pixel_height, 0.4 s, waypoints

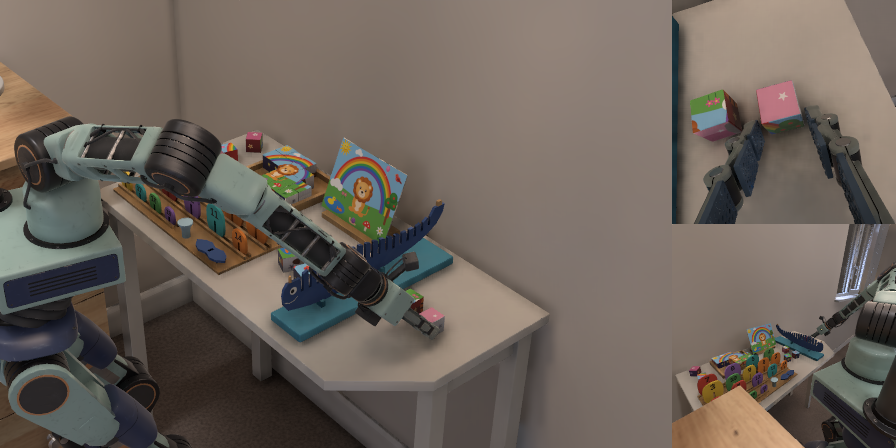R 169 1278 1599, 51 74 43, 64 1 -77, 44. Base. Camera 1312, 1 55 83, 100 -1 0

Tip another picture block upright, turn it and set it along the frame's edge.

R418323032500501500481
